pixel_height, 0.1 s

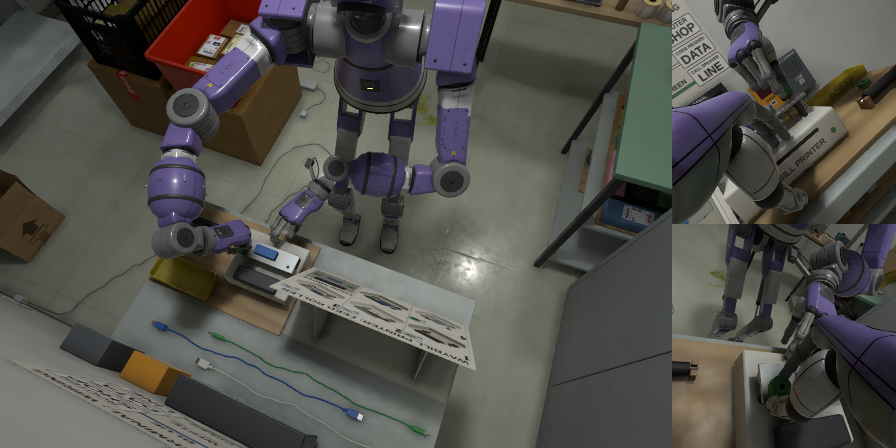R -302 976 438, 0 100 -1, 81 0 58, 12, tips 15 28 124, 15 65 125, 6 45 63, -10 43 56. L -198 1034 497, -36 85 -38, 59 52 62, 60, tips 15 -9 124, 24 -85 126, 6 -85 125, -10 -40 66. Base. Camera 1086, -5 89 45, 100 6 0

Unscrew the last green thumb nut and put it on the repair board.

R239246109500534500502t501498500i500500500m500500500r500500500 L286234045502500498485t500500500i500500500m500510500r500500500 B500500500
